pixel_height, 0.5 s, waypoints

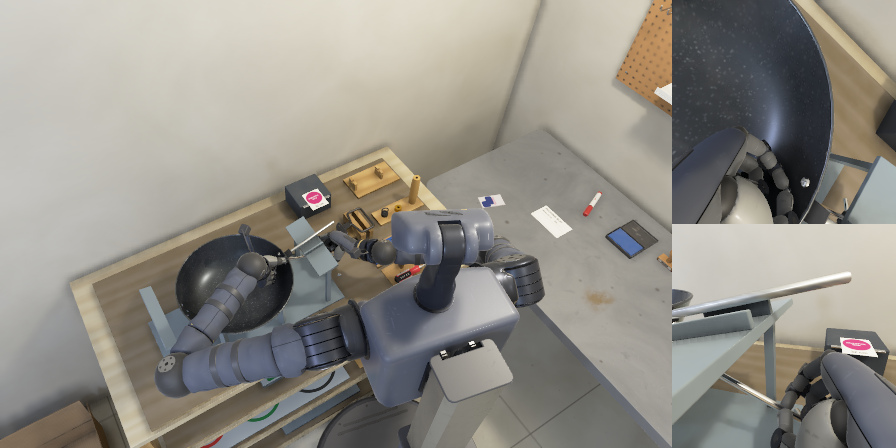R -25 1390 978, -68 73 -11, -44 -28 85, 0, tips 18 42 105, 19 56 107, 7 45 63, -11 43 56, -22 42 51. L -129 1313 898, 67 52 53, 67 -73 -14, 0, tips 17 -35 106, 19 -53 108, 6 -44 66, -10 -41 59, -21 -41 53. Base. Camera 1478, 1 78 62, 100 -2 0

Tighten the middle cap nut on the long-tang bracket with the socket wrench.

R318255089501500501500t505523483i509470469r501499499l501499500 L281262164500499500500t500498499i501503498m500500500r500500500l501501502 B500500500
